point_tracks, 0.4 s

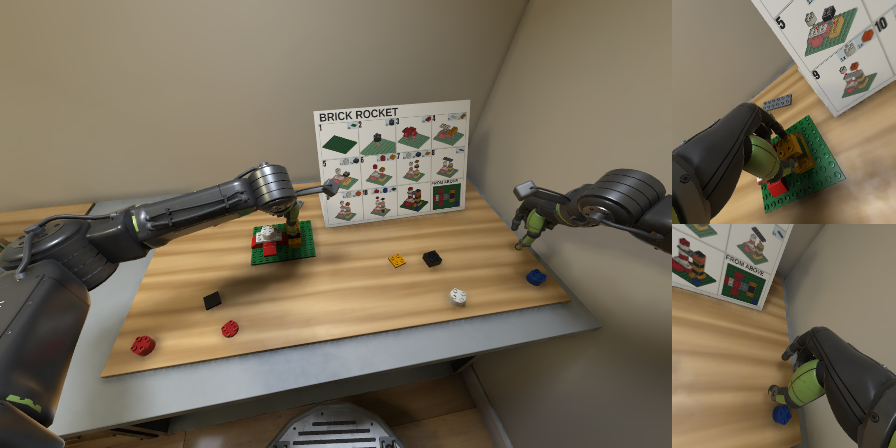R 410 25 561, -1 69 72, 31 -68 66, 27, tips 15 17 125, 15 76 125, 7 43 74, -10 40 66, -21 40 59. L -109 1 625, 0 69 72, 18 71 -68, 18, tips 15 -24 124, 15 -70 125, 7 -45 63, -10 -43 56, -22 -42 51. Base. Head -2 46. Camera 524, 0 -69 -72
0: (551.0, 192.4, 0.474)
1: (518.9, 241.7, 0.545)
2: (515.3, 226.7, 0.577)
3: (0.015, 0.017, 0.125)
4: (0.015, 0.076, 0.125)
5: (0.007, 0.043, 0.074)
6: (-0.010, 0.040, 0.066)
7: (-0.021, 0.040, 0.059)
10: (284.6, 185.0, 0.539)
11: (292.1, 228.9, 0.612)
12: (291.2, 218.1, 0.638)
13: (0.015, -0.024, 0.124)
14: (0.015, -0.070, 0.125)
15: (0.007, -0.045, 0.063)
16: (-0.010, -0.043, 0.056)
17: (-0.022, -0.042, 0.051)
base: (0.000, 0.000, 0.000)
head: (-0.034, 0.801)

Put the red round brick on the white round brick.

0: (551.1, 192.4, 0.474)
1: (519.0, 241.8, 0.545)
2: (515.4, 226.6, 0.577)
3: (0.015, 0.018, 0.125)
10: (281.4, 176.7, 0.520)
11: (289.4, 224.7, 0.590)
12: (288.5, 210.8, 0.623)
13: (0.015, -0.017, 0.124)
14: (0.015, -0.077, 0.125)
15: (0.006, -0.044, 0.072)
16: (-0.010, -0.041, 0.060)
17: (-0.022, -0.040, 0.055)
